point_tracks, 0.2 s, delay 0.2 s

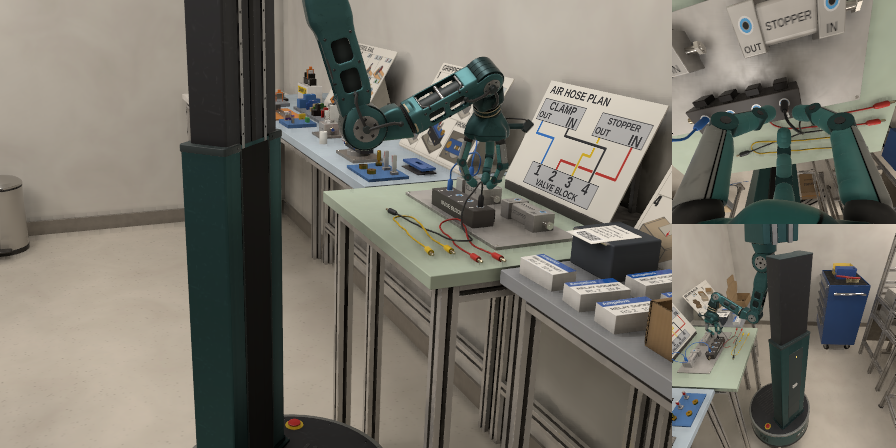R 324 -96 1686, -1 95 30, -39 27 -88, 24, tips 0 -20 152, 18 10 153, -18 10 152. Base. Camera 535, 1 -95 -31
0: (486.3, 125.2, 1.650)
1: (484.6, 177.2, 1.706)
2: (480.1, 181.6, 1.667)
3: (0.000, -0.020, 0.152)
4: (0.018, 0.010, 0.153)
5: (-0.018, 0.010, 0.152)
base: (0.000, 0.000, 0.000)

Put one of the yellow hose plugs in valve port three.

0: (465.2, 104.9, 1.655)
1: (476.2, 158.5, 1.691)
2: (478.7, 159.6, 1.647)
3: (0.000, -0.020, 0.153)
4: (0.018, 0.011, 0.153)
